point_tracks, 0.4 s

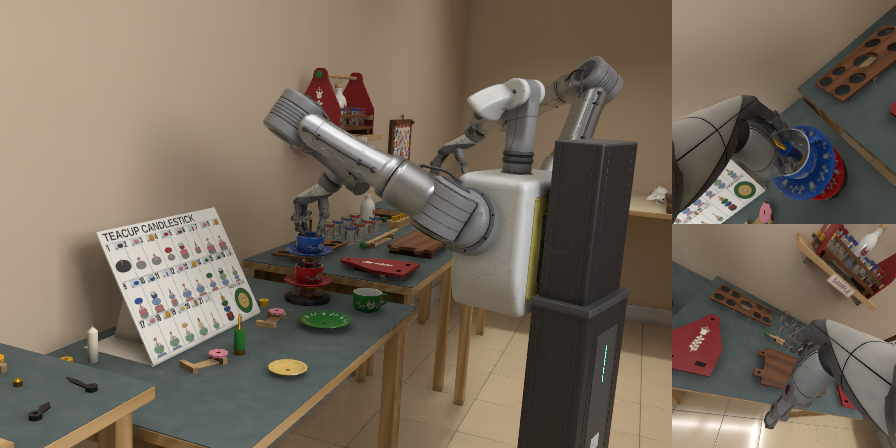R 354 -140 2126, -5 98 18, -76 -16 63, 104, tips 9 -10 133, 25 112 135, 7 113 135, -11 113 131. L -69 21 1891, -4 98 20, 85 13 -51, 28, tips 15 -28 134, 26 -73 135, 7 -73 135, -11 -44 71. Base. Camera 570, 5 -98 -19
0: (451.4, 139.6, 2.104)
1: (465.8, 180.5, 2.087)
2: (431.4, 175.9, 2.165)
3: (0.009, -0.010, 0.133)
4: (0.025, 0.112, 0.135)
5: (0.007, 0.113, 0.135)
6: (-0.011, 0.113, 0.131)
10: (311.6, 187.6, 1.867)
11: (317.5, 231.6, 1.879)
12: (303.1, 229.2, 1.903)
13: (0.015, -0.028, 0.134)
14: (0.026, -0.073, 0.135)
15: (0.007, -0.073, 0.135)
16: (-0.011, -0.044, 0.071)
base: (0.000, 0.000, 0.000)

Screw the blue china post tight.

0: (451.2, 139.6, 2.104)
1: (465.6, 180.5, 2.087)
2: (431.2, 176.0, 2.165)
10: (311.9, 187.7, 1.868)
11: (318.2, 230.4, 1.898)
12: (301.6, 230.6, 1.883)
13: (0.015, -0.028, 0.135)
14: (0.026, -0.072, 0.135)
16: (-0.011, -0.044, 0.070)
